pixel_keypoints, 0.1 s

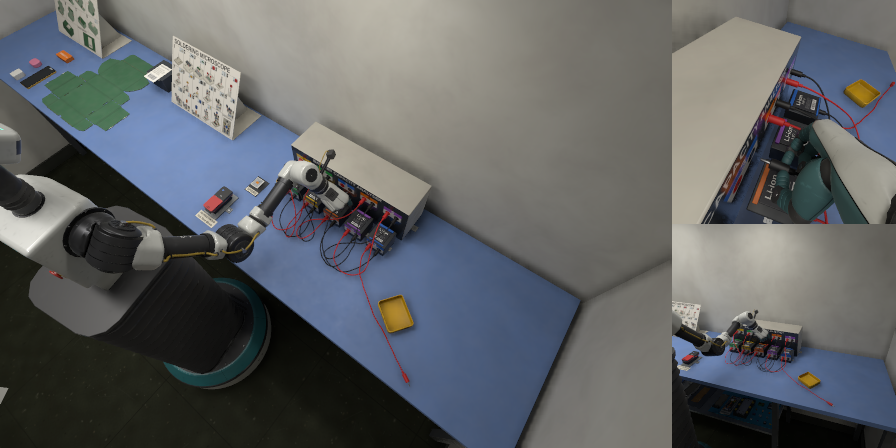R 22 -90 1292, 15 9 98, 77 62 -17, 1, tips 18 35 106, 18 57 108, 6 45 63, -10 43 55, -22 42 50. Base. Camera 1207, -3 -49 -87

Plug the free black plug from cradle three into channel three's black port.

R501453500505460499506463501t501508497i501493496m500500500r500500500l501500500 B500500500
